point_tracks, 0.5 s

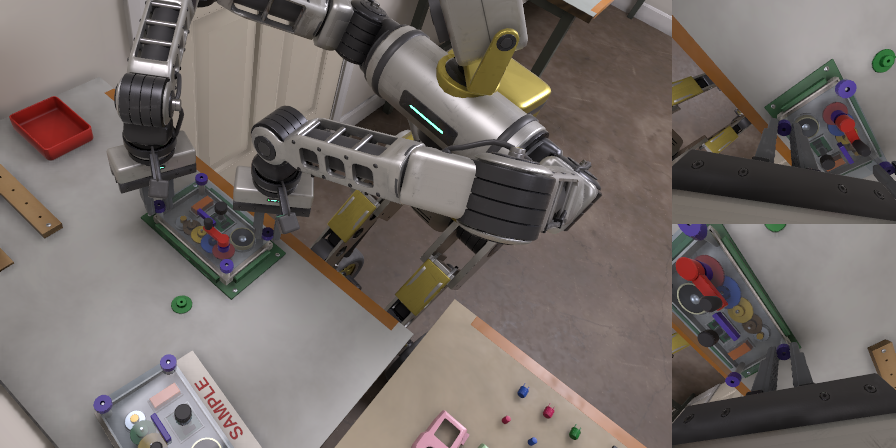R -280 -33 830, -19 59 78, -84 32 -44, 17. L -108 10 837, -19 59 79, -98 -9 -16, 18. Base. Camera 737, 18 -59 -78
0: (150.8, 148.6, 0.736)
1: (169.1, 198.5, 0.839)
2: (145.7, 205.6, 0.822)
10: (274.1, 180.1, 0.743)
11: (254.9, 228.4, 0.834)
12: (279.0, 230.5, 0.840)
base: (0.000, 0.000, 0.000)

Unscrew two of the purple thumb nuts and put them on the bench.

0: (150.9, 148.5, 0.736)
1: (171.5, 194.0, 0.845)
2: (143.2, 210.2, 0.816)
10: (273.8, 180.1, 0.743)
11: (250.4, 232.0, 0.829)
12: (283.2, 227.3, 0.846)
